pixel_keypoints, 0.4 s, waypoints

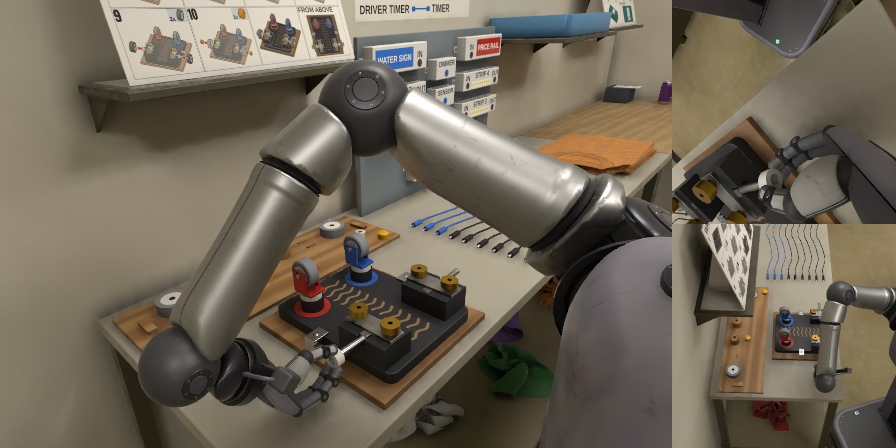R -7 169 550, 69 -29 66, 2 92 38, 15, tips 13 24 104, 20 52 105, 5 52 105, -8 36 47. Base. Camera 426, -5 -91 -40

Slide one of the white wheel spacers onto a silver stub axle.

R415791499494696504495716494t501510497i499496499m500495498r500499501 B500500500
